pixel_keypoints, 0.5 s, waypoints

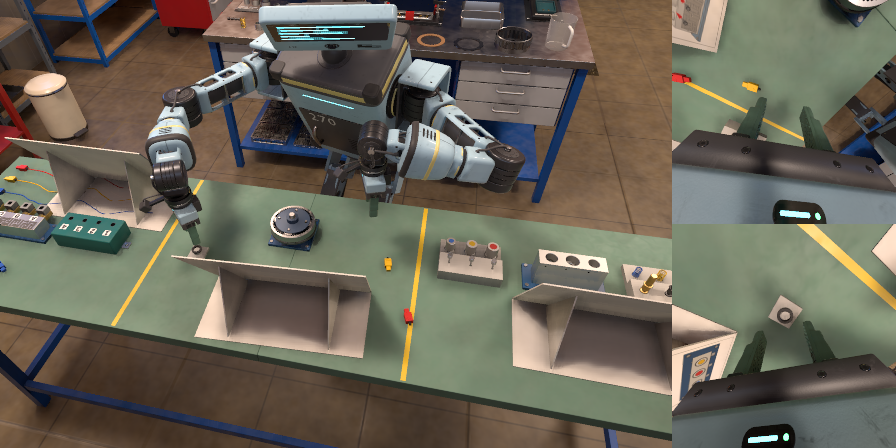R -395 26 1332, 3 69 72, -53 -60 60, 52. L 93 -50 1274, 3 69 72, -11 -72 69, 48. Base. Camera 1055, -3 -69 -72

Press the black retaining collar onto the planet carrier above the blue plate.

R346470507362530506352506506 L540417496536457496541484496 B500500500
